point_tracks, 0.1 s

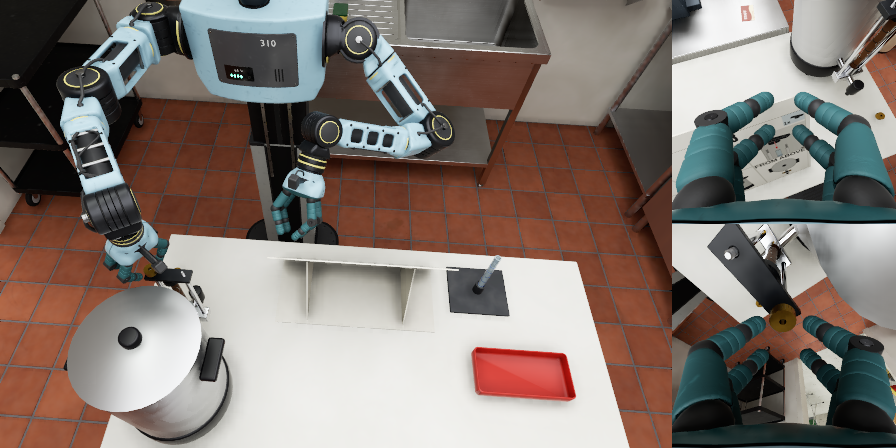R -387 74 879, -18 45 88, -62 63 -46, 33, tips 19 -24 131, 19 25 131, -19 24 131, -19 -24 131. L -95 14 941, -30 93 20, -92 -34 20, 17, tips 19 17 131, 19 -17 131, -19 -17 131, -19 17 131. Base. Camera 1984, 3 -57 -82
0: (127.1, 234.9, 0.774)
1: (151.8, 251.5, 0.891)
2: (129.8, 269.4, 0.867)
3: (0.019, -0.024, 0.131)
4: (0.019, 0.025, 0.131)
5: (-0.019, 0.024, 0.131)
6: (-0.019, -0.024, 0.131)
10: (306.7, 175.7, 0.917)
11: (282.9, 226.4, 0.945)
12: (298.7, 232.3, 0.937)
13: (0.019, 0.017, 0.131)
14: (0.019, -0.017, 0.131)
15: (-0.019, -0.017, 0.131)
16: (-0.019, 0.017, 0.131)
base: (0.000, 0.000, 0.000)

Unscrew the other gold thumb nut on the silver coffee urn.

0: (125.9, 238.2, 0.777)
1: (160.7, 256.6, 0.892)
2: (133.3, 262.6, 0.883)
6: (-0.019, -0.023, 0.131)
10: (306.6, 175.7, 0.917)
11: (282.7, 226.3, 0.945)
12: (298.6, 232.3, 0.937)
